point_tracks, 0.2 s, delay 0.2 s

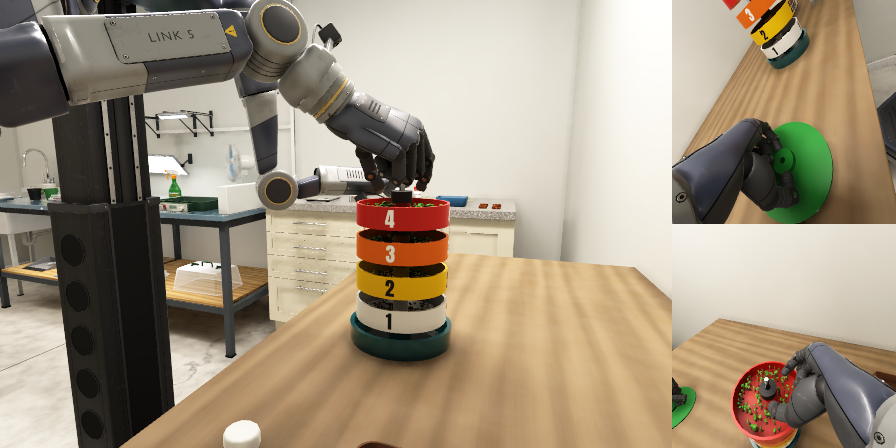R 85 -57 547, 23 71 67, 93 5 -37, 27, tips 15 18 124, 15 75 126, 7 44 70, -10 41 62, -22 40 56. L 163 117 937, 1 99 16, -22 -16 96, 19, tips 16 -22 106, 17 -69 107, 6 -44 72, -10 -40 64, -21 -39 58. Base. Camera 268, -1 -99 -16
0: (385.3, 100.0, 0.467)
1: (381.7, 180.8, 0.556)
2: (415.8, 181.2, 0.539)
3: (0.015, 0.018, 0.124)
4: (0.015, 0.075, 0.126)
5: (0.007, 0.044, 0.070)
6: (-0.010, 0.041, 0.062)
7: (-0.022, 0.040, 0.056)
10: (407.0, 222.3, 0.917)
11: (402.7, 271.5, 0.956)
12: (409.2, 276.2, 0.918)
13: (0.016, -0.022, 0.106)
14: (0.017, -0.069, 0.107)
15: (0.006, -0.044, 0.072)
16: (-0.010, -0.040, 0.064)
17: (-0.021, -0.039, 0.058)
base: (0.000, 0.000, 0.000)

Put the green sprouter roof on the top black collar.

0: (375.9, 73.5, 0.396)
1: (362.2, 172.4, 0.483)
2: (402.3, 172.3, 0.473)
4: (0.015, 0.075, 0.125)
5: (0.006, 0.044, 0.074)
6: (-0.010, 0.041, 0.065)
7: (-0.022, 0.040, 0.059)
10: (406.9, 222.0, 0.917)
11: (403.9, 272.1, 0.948)
12: (407.8, 274.9, 0.925)
13: (0.017, -0.031, 0.104)
14: (0.018, -0.060, 0.105)
15: (0.006, -0.044, 0.067)
16: (-0.010, -0.040, 0.060)
17: (-0.020, -0.040, 0.055)
